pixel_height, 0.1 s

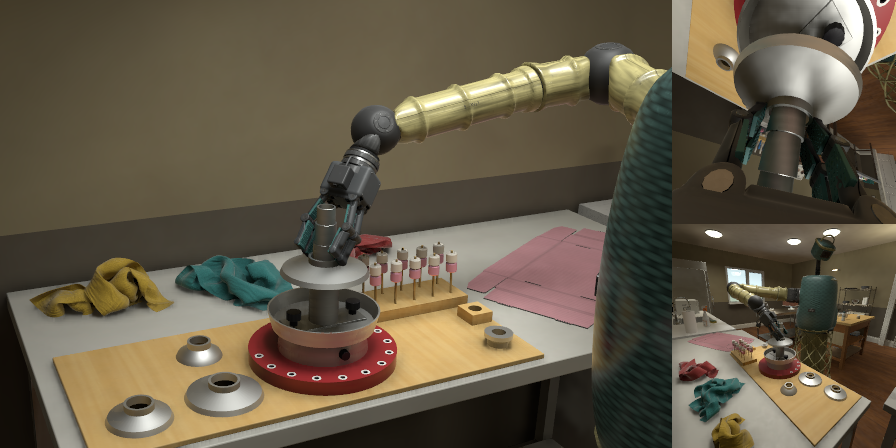R -6 496 1318, -37 72 -59, 84 -1 -54, 54. Base. Camera 715, 1 33 94, 100 -3 0

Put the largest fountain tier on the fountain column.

R322247216500500500490 B500500500
